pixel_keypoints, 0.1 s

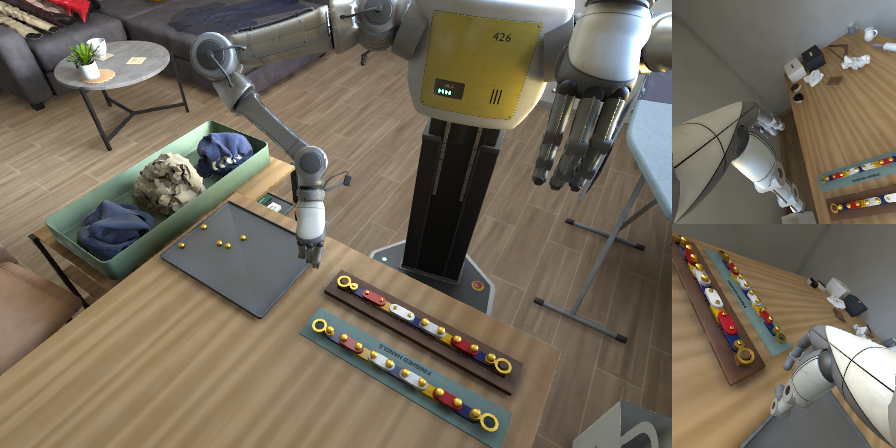R -45 82 1019, 1 71 70, -6 70 -71, 14, tips 16 30 122, 18 72 124, 7 47 80, -11 44 71. L 254 -94 488, 1 71 71, 37 -66 65, 104, tips 9 10 133, 25 -112 135, 6 -113 135, -11 -113 131. Base. Camera 863, -1 -71 -71

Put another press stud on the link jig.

R458483524463527521461542522t500500500i500500500m500500500r500500499 L757226500 B500500500
